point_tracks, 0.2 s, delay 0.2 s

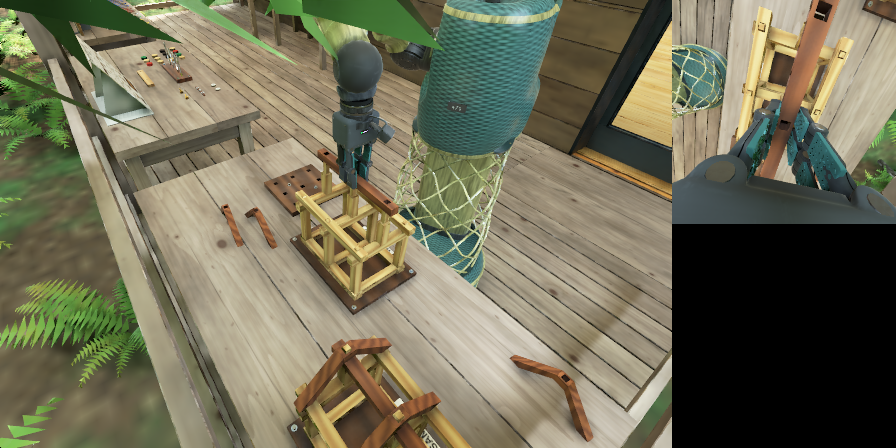R 39 -110 786, 0 73 69, -82 40 -42, 19. Base. Camera 743, 0 -72 -69
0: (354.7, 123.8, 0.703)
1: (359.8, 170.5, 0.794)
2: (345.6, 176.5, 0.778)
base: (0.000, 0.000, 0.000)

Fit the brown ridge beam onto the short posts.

0: (353.8, 132.8, 0.717)
1: (357.4, 178.3, 0.806)
2: (346.7, 183.1, 0.794)
